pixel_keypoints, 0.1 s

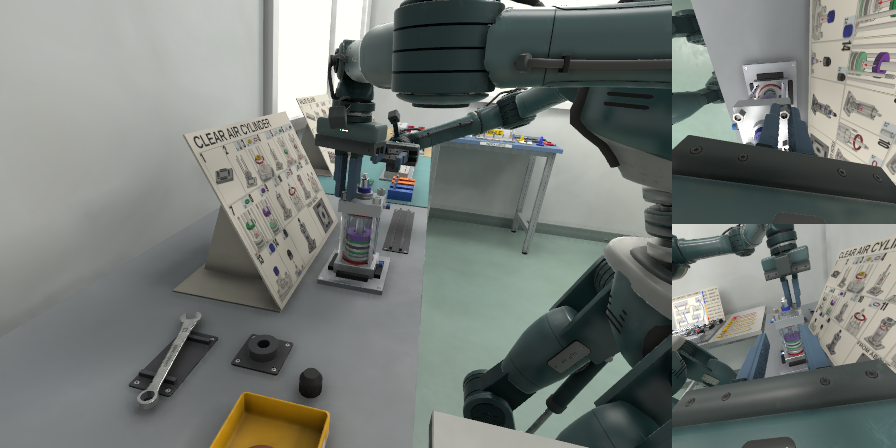R 114 -142 864, -32 33 -89, -95 -18 27, 40. L 17 -58 679, -8 93 37, -86 -25 45, 12. Base. Camera 1143, 7 -93 -37

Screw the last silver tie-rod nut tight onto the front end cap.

R559390500 L515345500506446501512452499 B500500500
